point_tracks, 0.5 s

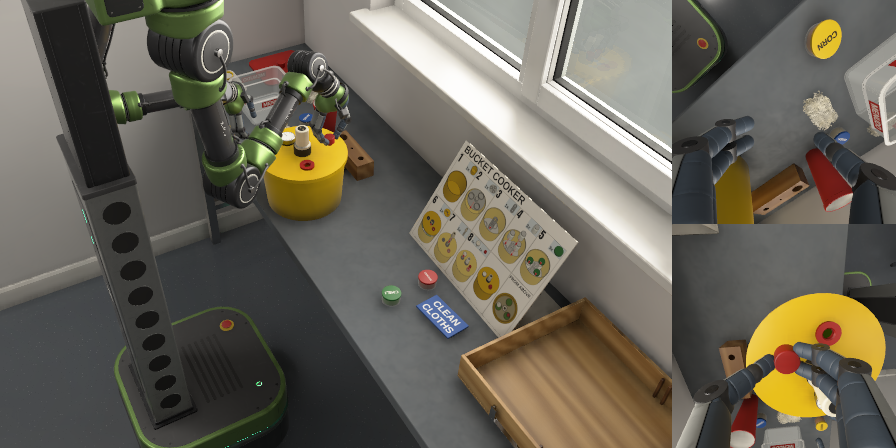R -15 -233 1899, -4 75 66, -87 30 -39, 17, tips 0 -16 144, 12 18 146, -12 18 146. L -259 -297 2139, 27 54 80, 22 -84 49, 65, tips 0 41 145, 12 -40 147, -12 -40 147. Base. Camera 2152, -1 -73 -68
0: (331.0, 95.8, 1.819)
1: (335.5, 133.3, 1.906)
2: (323.3, 136.8, 1.892)
3: (0.000, -0.016, 0.144)
4: (0.012, 0.018, 0.146)
5: (-0.012, 0.018, 0.146)
10: (232.5, 96.3, 2.043)
11: (252.1, 112.6, 2.160)
12: (244.1, 134.6, 2.119)
13: (0.000, 0.041, 0.145)
14: (0.012, -0.040, 0.147)
15: (-0.012, -0.040, 0.147)
base: (0.000, 0.000, 0.000)

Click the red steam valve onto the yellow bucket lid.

0: (306.7, 111.3, 1.804)
1: (310.1, 149.1, 1.888)
2: (302.3, 151.3, 1.879)
3: (0.000, 0.008, 0.132)
4: (0.012, -0.004, 0.137)
5: (-0.012, -0.003, 0.137)
10: (232.4, 96.3, 2.043)
11: (251.9, 112.6, 2.160)
12: (243.9, 134.7, 2.118)
